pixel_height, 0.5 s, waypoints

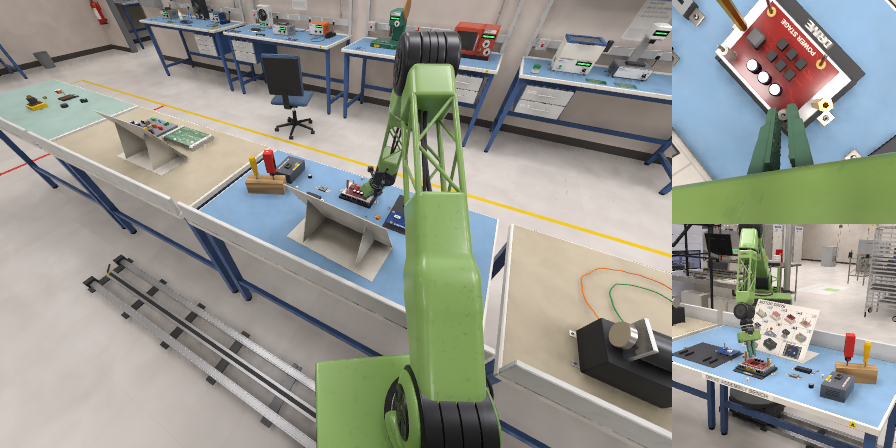R 143 814 924, -24 89 38, 85 0 53, 10. Base. Camera 852, 0 74 68, 100 0 0

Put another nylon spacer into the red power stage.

R364196038500500500512 B500500500
